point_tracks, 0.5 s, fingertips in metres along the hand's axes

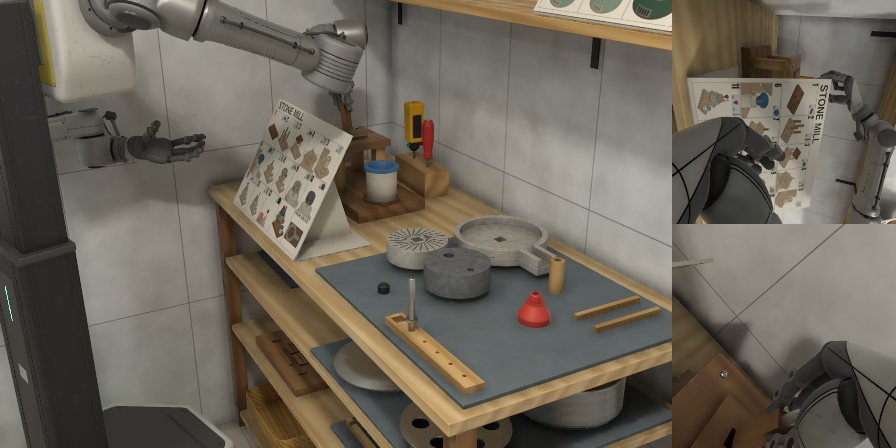R 26 -312 2062, 26 83 50, -45 -35 82, 11, tips 16 35 134, 27 65 136, 6 61 134, -11 47 60. L -374 -220 1872, 68 -29 -67, -73 -29 -62, 104, tips 9 10 133, 25 -112 135, 6 -113 135, -11 -113 131. Base. Camera 1520, -3 -93 -37
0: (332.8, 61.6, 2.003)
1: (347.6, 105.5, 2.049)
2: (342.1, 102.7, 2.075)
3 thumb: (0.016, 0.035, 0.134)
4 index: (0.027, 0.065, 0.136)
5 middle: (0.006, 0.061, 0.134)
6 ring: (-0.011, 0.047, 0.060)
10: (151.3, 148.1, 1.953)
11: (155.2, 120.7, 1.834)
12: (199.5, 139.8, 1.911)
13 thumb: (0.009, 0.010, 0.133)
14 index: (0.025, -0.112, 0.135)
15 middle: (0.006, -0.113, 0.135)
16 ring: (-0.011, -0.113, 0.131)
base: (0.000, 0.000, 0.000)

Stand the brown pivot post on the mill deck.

0: (333.0, 62.1, 2.001)
1: (346.8, 105.5, 2.053)
2: (343.3, 103.7, 2.069)
3 thumb: (0.015, 0.049, 0.130)
4 index: (0.024, 0.052, 0.132)
5 middle: (0.006, 0.059, 0.133)
10: (151.3, 148.0, 1.953)
11: (155.1, 120.7, 1.834)
12: (199.5, 139.8, 1.910)
